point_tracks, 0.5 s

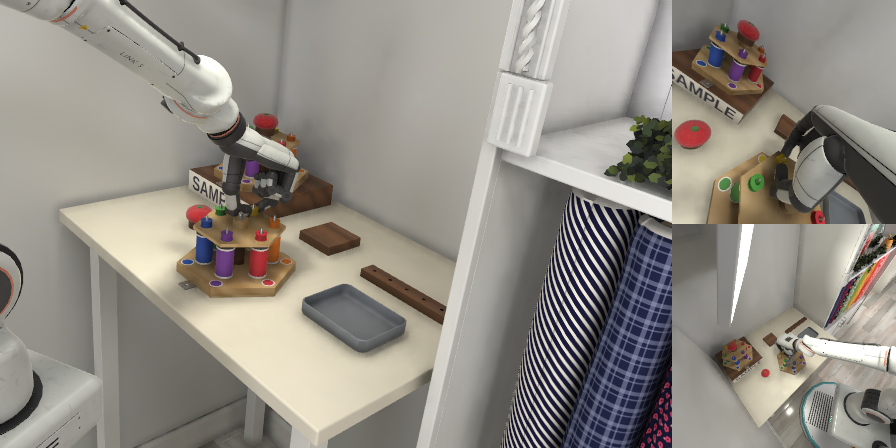R -146 -17 1218, -7 90 44, 73 -26 64, 6, tips 25 45 155, 27 80 156, 9 64 89, -14 61 79, -31 59 72. Camera 587, 12 -91 -41
0: (257.1, 152.7, 1.165)
1: (250.3, 215.6, 1.210)
2: (261.4, 212.2, 1.226)
3: (0.025, 0.045, 0.155)
4: (0.027, 0.080, 0.156)
5: (0.009, 0.064, 0.089)
6: (-0.014, 0.061, 0.079)
7: (-0.031, 0.059, 0.072)

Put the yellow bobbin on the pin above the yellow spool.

0: (257.0, 151.8, 1.165)
1: (249.7, 215.0, 1.209)
2: (262.0, 211.2, 1.227)
3: (0.025, 0.043, 0.155)
4: (0.026, 0.082, 0.157)
5: (0.009, 0.063, 0.090)
6: (-0.014, 0.060, 0.079)
7: (-0.030, 0.058, 0.073)
